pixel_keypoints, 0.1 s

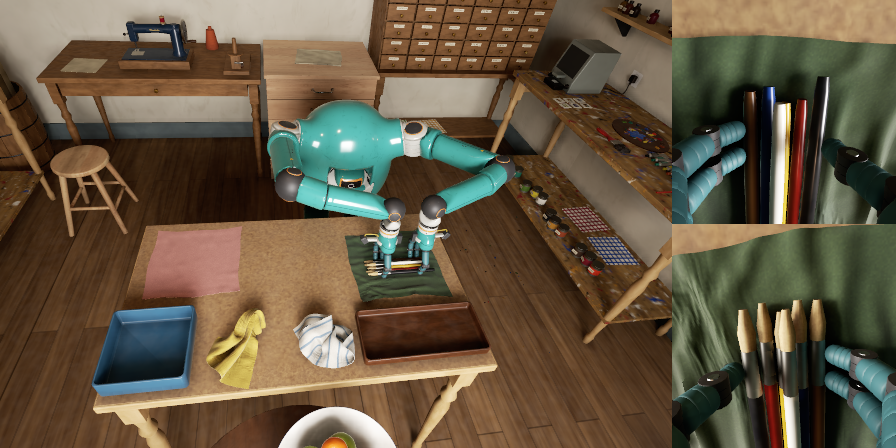R 149 133 1295, -6 74 67, -13 -67 73, 63, tips 0 -40 145, 12 40 147, -12 41 147. L 269 126 1312, -7 75 65, 14 66 -74, 60, tips 0 38 145, 12 -38 147, -12 -38 146. Base. Camera 1000, 7 -72 -69

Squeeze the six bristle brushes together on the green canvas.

R550517504547570502542546498t500504499i500496500m500496500 L586513503582565503576543499t500495499i500504499m500504499
